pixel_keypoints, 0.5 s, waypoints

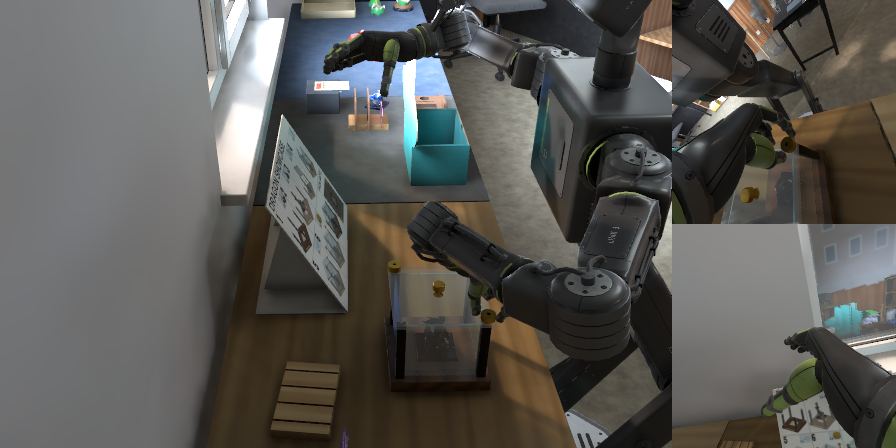R 39 -273 1296, -49 80 -34, -87 -48 13, 96, tips 15 -12 123, 21 106 124, 4 106 125, -13 107 122, -28 104 102. L 257 151 1195, 3 83 55, -92 24 -30, 3, tips -1 -36 124, 30 -62 125, 7 -44 71, -10 -41 62, -22 -41 56. Camera 1754, -2 -84 -54

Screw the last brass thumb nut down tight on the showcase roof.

R550210500547300500493258500 L655546500640634499658627502t517506500i484495500m500500500r500500500l500500500
